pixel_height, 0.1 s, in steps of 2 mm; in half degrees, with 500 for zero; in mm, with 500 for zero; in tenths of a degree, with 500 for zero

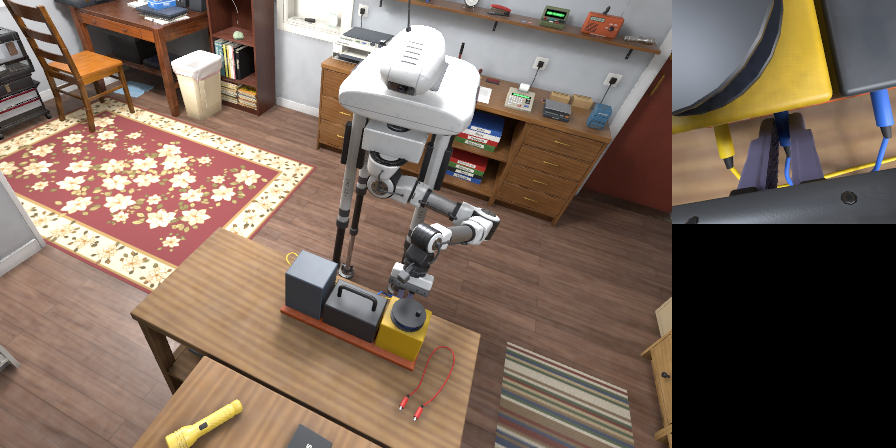R 263 886 625, -17 92 -36, -91 -1 41, 11. Base. Camera 1807, 6 68 73, 100 -9 0

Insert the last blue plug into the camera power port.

R400308461498500501489 B500500500
